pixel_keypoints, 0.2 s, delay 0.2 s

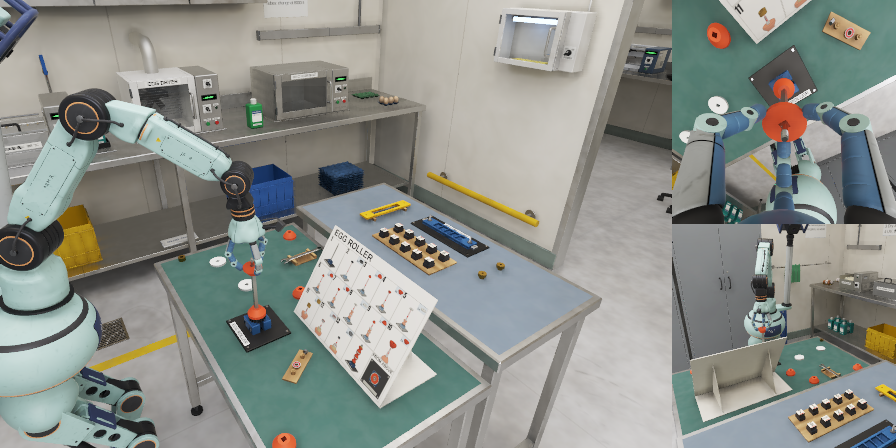R -227 111 1203, 5 88 48, -48 44 -76, 47, tips 0 -31 147, 28 16 147, -27 16 146. Base. Camera 902, 1 -88 -48

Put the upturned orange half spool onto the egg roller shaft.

R394519514421561503411580517t500506498i492494498m507496498
